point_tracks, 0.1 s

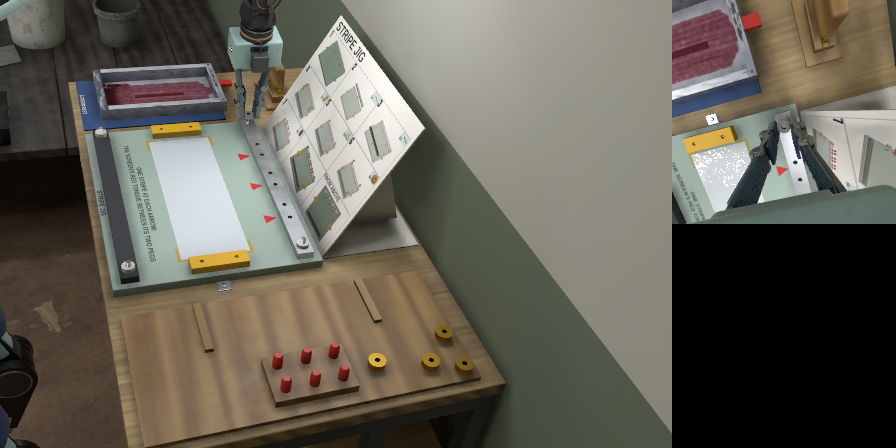R -182 -243 1646, -16 67 72, 94 -12 32, 20. Base. Camera 943, 12 -77 -63
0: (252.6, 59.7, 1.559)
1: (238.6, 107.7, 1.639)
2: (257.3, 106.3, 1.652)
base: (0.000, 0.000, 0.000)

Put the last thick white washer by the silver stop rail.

0: (252.5, 61.5, 1.562)
1: (243.2, 109.0, 1.645)
2: (252.5, 108.3, 1.651)
